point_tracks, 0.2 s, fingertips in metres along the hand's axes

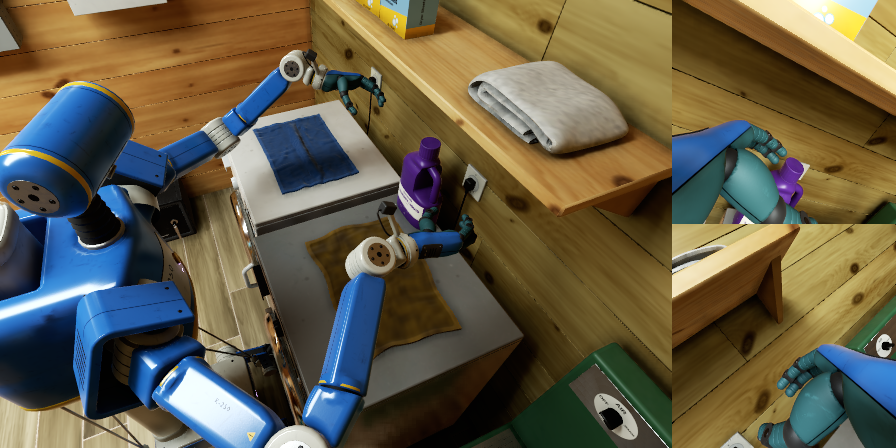R 231 -15 784, 38 -52 76, 92 32 -24, 46, tips 15 16 124, 21 77 125, 4 77 125. L 84 -314 1018, 54 81 -21, -80 42 -42, 80, tips 15 1 124, 21 -94 125, 4 -94 125. Base. Camera 942, -1 -66 -75
0: (438.0, 249.6, 0.693)
1: (432.4, 210.7, 0.792)
2: (464.3, 221.0, 0.777)
3 thumb: (0.015, 0.016, 0.124)
4 index: (0.021, 0.077, 0.125)
5 middle: (0.004, 0.077, 0.125)
10: (342.0, 71.0, 1.044)
11: (351.8, 109.8, 0.997)
12: (380.9, 98.7, 1.039)
13 thumb: (0.015, 0.001, 0.124)
14 index: (0.021, -0.094, 0.125)
15 middle: (0.004, -0.094, 0.125)
base: (0.000, 0.000, 0.000)

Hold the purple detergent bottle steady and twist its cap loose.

0: (441.4, 244.9, 0.743)
1: (432.3, 209.1, 0.844)
2: (462.8, 217.2, 0.830)
10: (353.2, 75.4, 1.056)
11: (363.1, 114.8, 1.013)
12: (391.3, 103.4, 1.054)
13 thumb: (0.015, 0.000, 0.124)
15 middle: (0.004, -0.095, 0.125)
